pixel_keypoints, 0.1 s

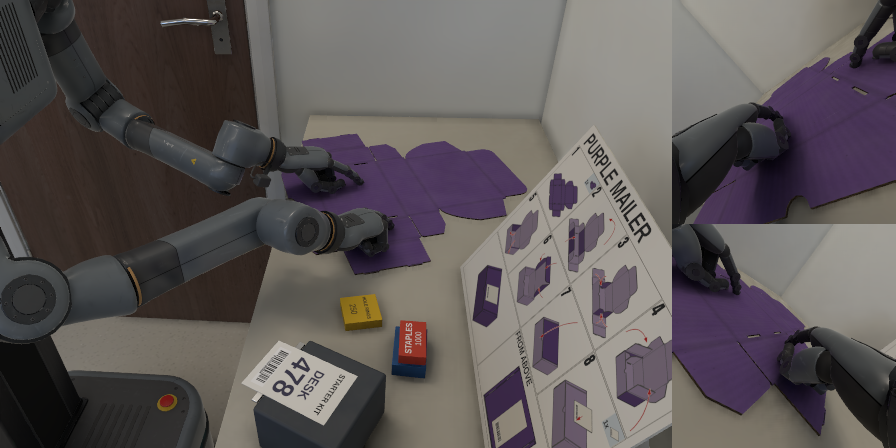R 55 52 990, 28 62 73, 73 -63 26, 0, tips 35 78 93, 30 114 119, 6 40 65, -13 38 59. L -16 -59 1145, 34 69 64, -87 49 -7, 0, tips 35 -79 93, 30 -115 118, 6 -40 65, -13 -38 60. Base. Camera 1394, -2 -81 -59

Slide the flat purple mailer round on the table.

R495483501508555500517544500t500499501i499491503m500500500r500500501 L459392502477463502485457502t501501502i499509504m500500500r500500500 B500500500
